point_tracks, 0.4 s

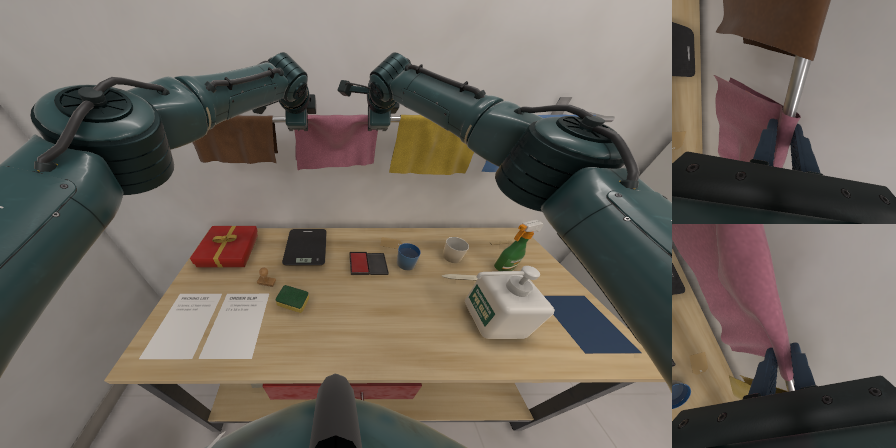R 102 -294 625, 0 -11 99, 0 -99 -11, 19. L -94 -294 627, -1 -10 99, 0 -100 -10, 18. Base. Head 0 38. Camera 1427, 0 -79 -62
0: (380.0, 98.6, 0.506)
1: (371.3, 124.9, 0.627)
2: (371.5, 110.5, 0.623)
10: (294.2, 98.6, 0.508)
11: (301.5, 110.9, 0.625)
12: (301.7, 125.1, 0.629)
base: (0.000, 0.000, 0.000)
head: (-0.001, 0.663)

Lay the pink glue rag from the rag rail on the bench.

0: (380.2, 97.7, 0.499)
1: (371.4, 124.2, 0.621)
2: (371.6, 110.7, 0.617)
10: (293.7, 97.1, 0.500)
11: (301.2, 110.2, 0.618)
12: (301.4, 123.6, 0.622)
